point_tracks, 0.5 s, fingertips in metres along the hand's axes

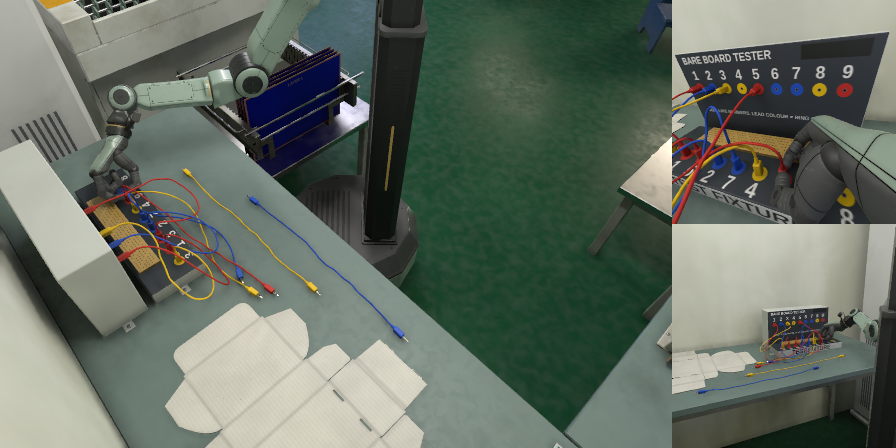R -557 -70 1280, 41 86 30, -75 51 -43, 0, tips 23 42 129, 25 68 132, 8 54 76, -14 51 68. Base. Camera 1761, 0 -63 -78
0: (101.4, 156.1, 1.244)
1: (129.9, 194.9, 1.285)
2: (122.9, 198.5, 1.276)
3 thumb: (0.023, 0.042, 0.129)
4 index: (0.025, 0.068, 0.132)
5 middle: (0.008, 0.054, 0.076)
6 ring: (-0.014, 0.051, 0.068)
base: (0.000, 0.000, 0.000)

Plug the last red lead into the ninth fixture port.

0: (100.4, 154.1, 1.237)
1: (129.3, 193.1, 1.277)
2: (122.1, 196.9, 1.269)
3 thumb: (0.027, 0.072, 0.110)
4 index: (0.031, 0.039, 0.110)
5 middle: (0.008, 0.053, 0.076)
